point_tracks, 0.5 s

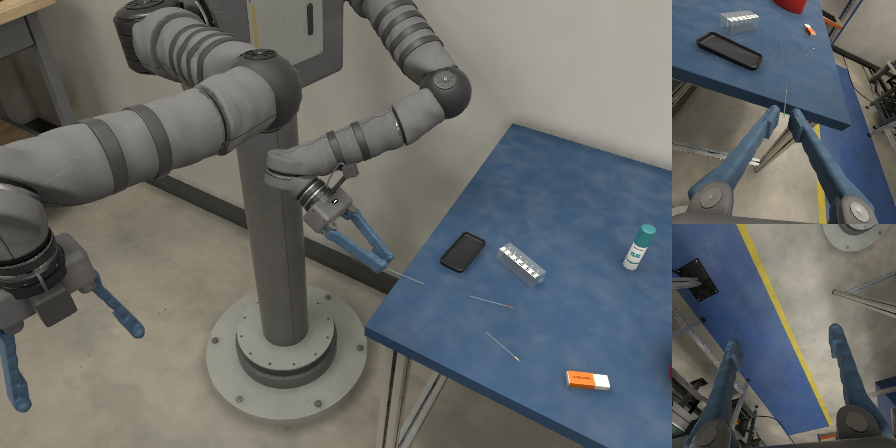R -299 157 657, 0 73 68, 72 -47 51, 124. L 86 69 1061, 72 69 -7, -49 43 -76, 14. Camera 784, 0 -73 -68
0: (41.8, 291.0, 0.575)
1: (15.7, 397.4, 0.620)
2: (133.8, 323.5, 0.693)
10: (334.9, 215.6, 1.070)
11: (376.8, 264.2, 1.049)
12: (384.5, 255.6, 1.074)

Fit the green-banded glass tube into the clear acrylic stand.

0: (41.8, 291.0, 0.575)
1: (15.7, 397.4, 0.620)
2: (133.9, 323.6, 0.693)
10: (340.6, 220.2, 1.068)
11: (382.4, 269.0, 1.047)
12: (390.1, 260.3, 1.073)
